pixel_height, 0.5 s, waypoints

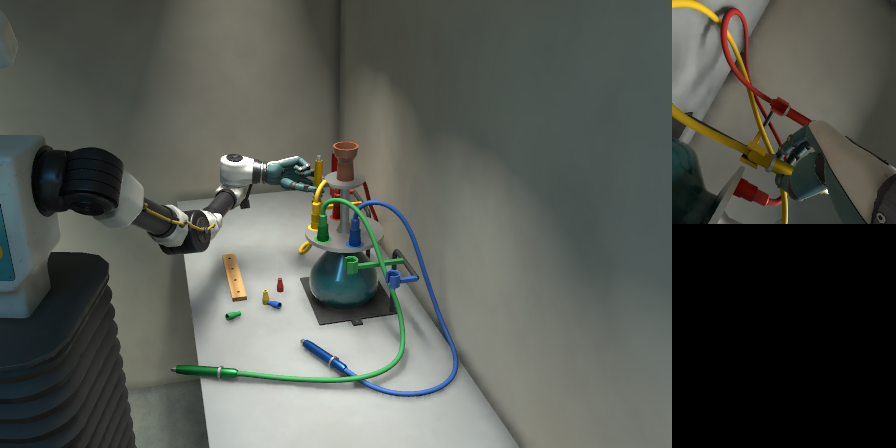R -44 689 1601, 81 15 -57, 58 -2 82, 14, tips 9 30 124, 23 58 126, 1 60 125, -10 43 56, -22 42 51. Base. Camera 922, 0 44 90, 100 -1 0

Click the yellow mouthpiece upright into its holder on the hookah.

R314200200499500502486t512542479i496476489m504480489r500499500l500500500 B500500500
